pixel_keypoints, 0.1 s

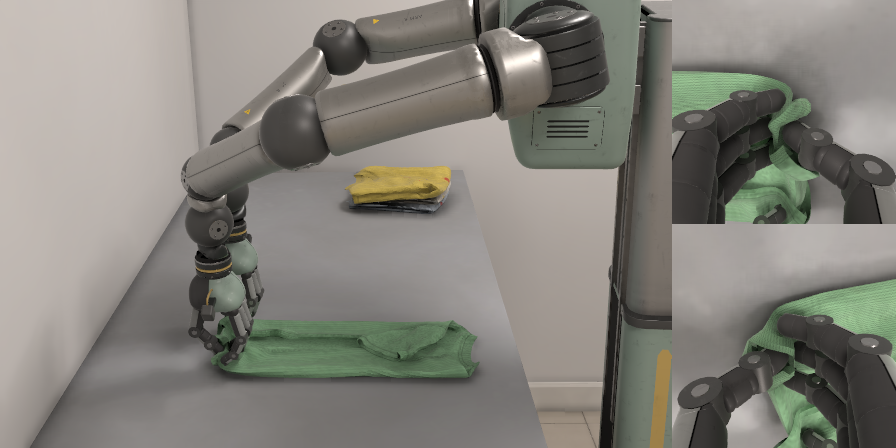R -182 166 1717, 4 96 28, 99 0 -15, 0, tips 0 -6 143, 23 5 144, 0 12 147, -23 4 144. L -191 212 1591, 5 92 40, -99 0 12, 4, tips 0 8 142, 23 -8 145, 0 -14 146, -23 -9 145. Base. Camera 763, -3 -94 -33

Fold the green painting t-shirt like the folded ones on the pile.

R403525495403618495410618495t500507497i500499500m500490497r500498499 L388572494387668494399668495t500494497i500501500m500507498r500501499 B500500500
